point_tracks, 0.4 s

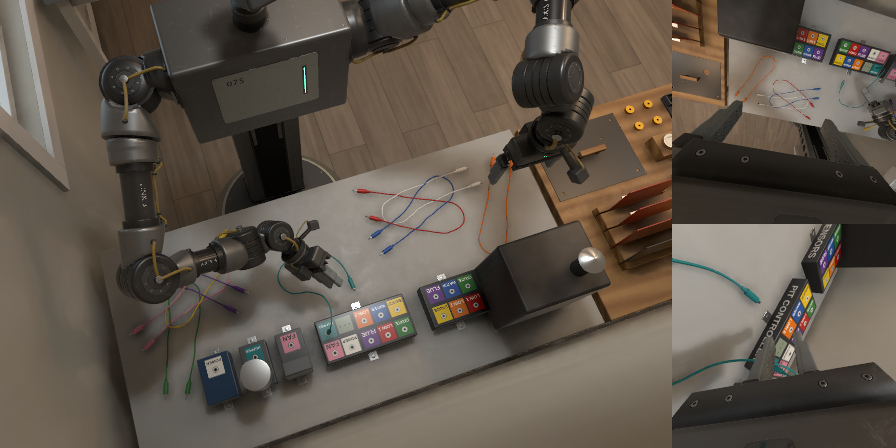R -7 147 1408, 67 58 48, 68 -19 -71, 26. L 363 -107 1087, -2 33 94, -95 29 -12, 110. Base. Camera 1489, 2 -33 -94
0: (299.3, 255.2, 1.351)
1: (326.3, 282.2, 1.424)
2: (338.5, 280.1, 1.392)
10: (543.8, 139.1, 0.974)
11: (490.3, 177.5, 1.079)
12: (550.7, 158.9, 1.095)
base: (0.000, 0.000, 0.000)

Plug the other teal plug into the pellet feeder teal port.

0: (322.6, 232.9, 1.383)
1: (336.5, 270.8, 1.445)
2: (352.2, 263.2, 1.437)
10: (543.9, 139.0, 0.974)
11: (490.4, 177.4, 1.079)
12: (550.8, 158.9, 1.095)
